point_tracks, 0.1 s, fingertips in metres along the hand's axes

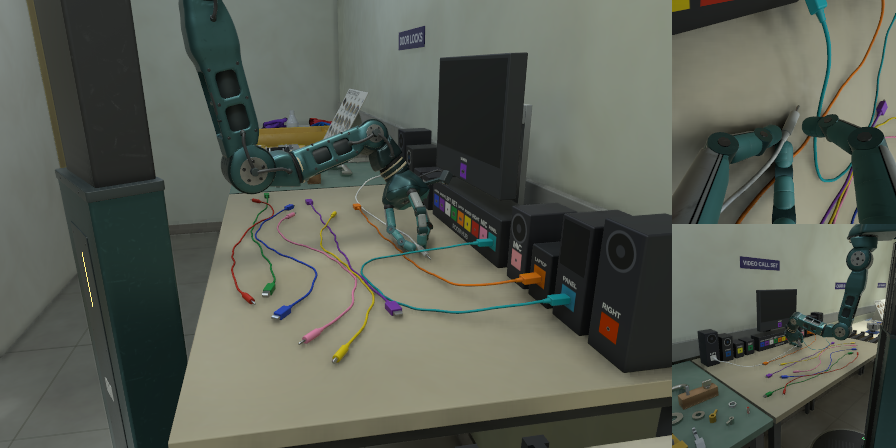R 162 39 986, 16 92 -37, -77 -11 -62, 18, tips 0 -12 152, 25 15 152, -9 5 152. Base. Camera 1210, -3 -95 -30
0: (402.9, 189.1, 1.030)
1: (421.7, 243.2, 0.998)
2: (409.1, 241.5, 0.975)
3 thumb: (0.000, -0.012, 0.152)
4 index: (0.025, 0.015, 0.152)
5 middle: (-0.009, 0.005, 0.152)
base: (0.000, 0.000, 0.000)

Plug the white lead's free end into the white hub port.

0: (400.6, 194.3, 1.049)
1: (422.1, 244.0, 0.998)
2: (409.1, 240.8, 0.976)
3 thumb: (0.000, -0.012, 0.153)
4 index: (0.026, 0.014, 0.152)
